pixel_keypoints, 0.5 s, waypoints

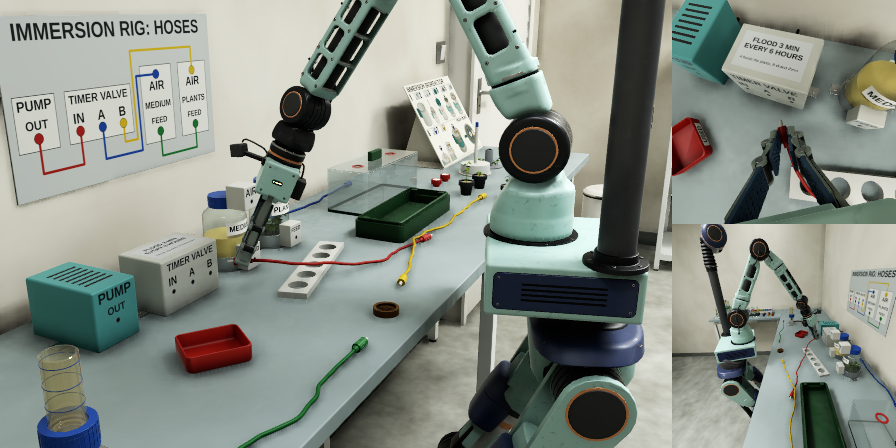R -163 51 1247, -40 89 24, -8 -30 95, 13. Base. Camera 495, -1 -96 -29

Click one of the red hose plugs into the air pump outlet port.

R392477414366572433371565424 B500500500
